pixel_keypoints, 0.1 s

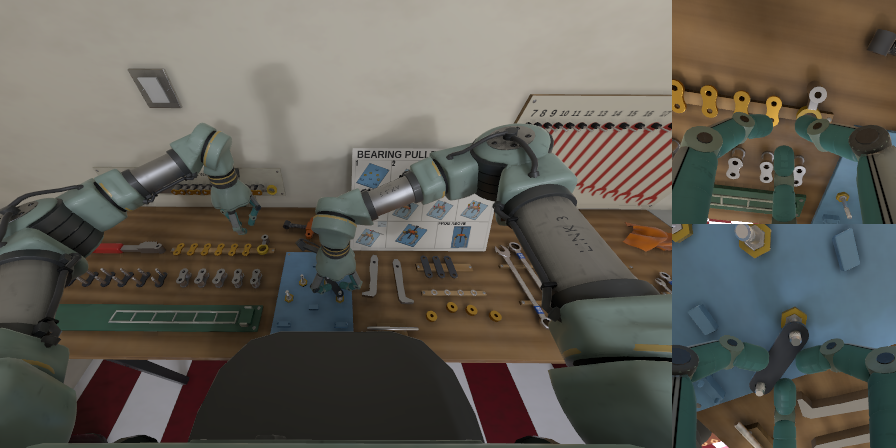R -1 156 581, 0 70 72, 82 -41 40, 23, tips 0 -22 133, 15 10 132, -16 10 132. L -263 2 640, 0 69 73, 77 -46 44, 22, tips 0 19 146, 17 -10 147, -16 -9 146. Base. Head 0 46. Camera 567, 0 -69 -73

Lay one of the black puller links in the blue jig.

R499554527493598526504588520t500503499i499498499m500498500 L393450500416494503400506497t500500500i500500500m500500500 B500500500
